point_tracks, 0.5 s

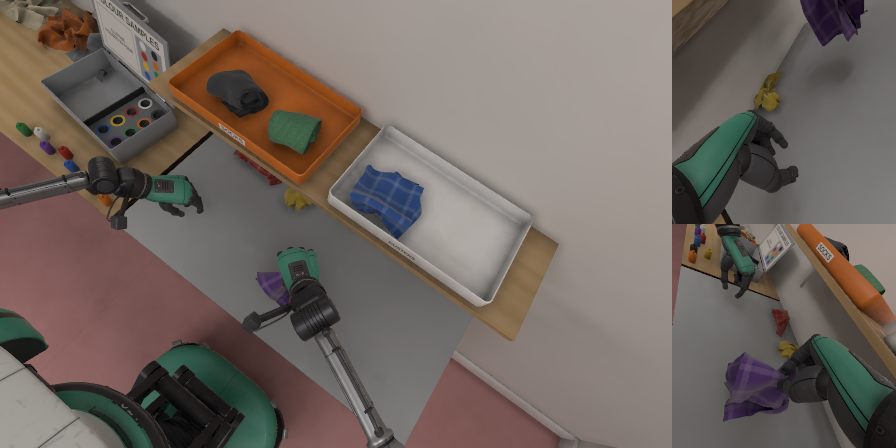R -102 107 784, -14 26 95, -26 -94 22, 0, tips 10 42 124, 16 56 126, 7 45 63, -10 43 56, -22 42 51. L -376 -32 924, -1 38 92, -98 18 -9, 17, tips 15 -24 125, 15 -69 126, 6 -44 74, -10 -40 67, -21 -39 60. Base. Camera 978, 11 -39 -91
0: (289.1, 263.4, 0.669)
1: (289.0, 276.5, 0.781)
2: (286.9, 267.6, 0.786)
3: (0.010, 0.042, 0.124)
4: (0.016, 0.056, 0.126)
5: (0.007, 0.045, 0.063)
6: (-0.010, 0.043, 0.056)
7: (-0.022, 0.042, 0.051)
10: (169.4, 188.8, 0.813)
11: (181.4, 212.0, 0.922)
12: (196.1, 209.4, 0.926)
13: (0.015, -0.024, 0.125)
14: (0.015, -0.069, 0.126)
15: (0.006, -0.044, 0.074)
16: (-0.010, -0.040, 0.067)
17: (-0.021, -0.039, 0.060)
base: (0.000, 0.000, 0.000)

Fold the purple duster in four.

0: (289.0, 263.2, 0.669)
1: (289.0, 276.5, 0.782)
2: (286.8, 267.6, 0.786)
3: (0.017, 0.056, 0.120)
4: (0.019, 0.042, 0.120)
7: (-0.021, 0.041, 0.051)
10: (169.5, 188.8, 0.813)
11: (181.5, 212.0, 0.923)
12: (196.0, 209.4, 0.926)
13: (0.015, -0.025, 0.124)
15: (0.006, -0.043, 0.074)
16: (-0.010, -0.041, 0.066)
